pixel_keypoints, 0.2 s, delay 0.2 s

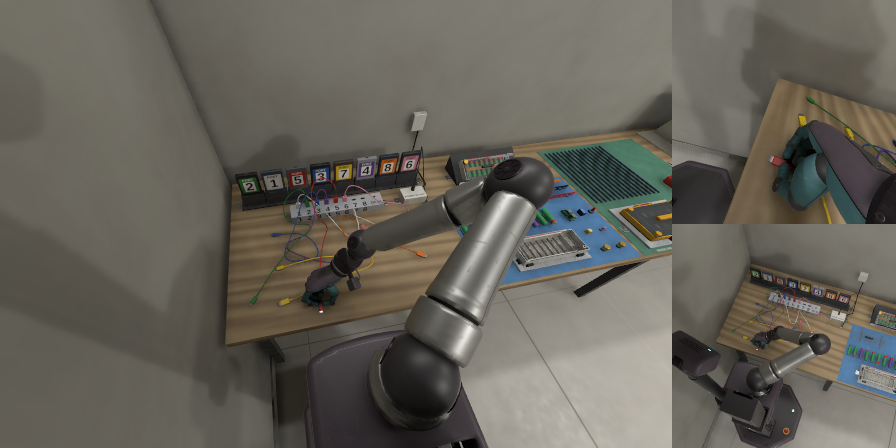R -44 237 779, 1 85 53, -100 2 -1, 1, tips 18 36 103, 18 60 108, 7 43 74, -9 40 66, -22 39 59. Base. Camera 762, 0 -61 -79

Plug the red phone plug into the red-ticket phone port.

R482575501489620500479621500t497491507i500500500m500500500r500500500l500500500 B500500500
